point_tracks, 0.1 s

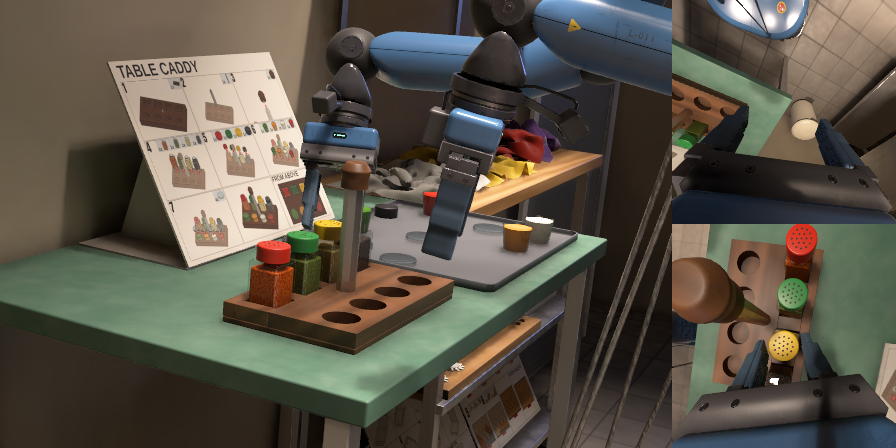R -7 -3 1435, -14 97 -18, -98 -11 13, 47. L 107 8 1092, -25 94 25, -20 20 -96, 94. Base. Camera 422, 8 -97 -23
0: (342.1, 130.5, 1.456)
1: (355.1, 223.4, 1.430)
2: (303.6, 217.4, 1.439)
10: (479.0, 113.1, 1.062)
11: (437.7, 244.2, 1.037)
12: (450.5, 219.6, 1.146)
base: (0.000, 0.000, 0.000)

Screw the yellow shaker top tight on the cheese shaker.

0: (322.7, 128.7, 1.454)
1: (352.1, 219.8, 1.445)
2: (302.4, 219.6, 1.423)
10: (479.2, 113.2, 1.061)
11: (437.9, 244.4, 1.037)
12: (450.6, 219.7, 1.146)
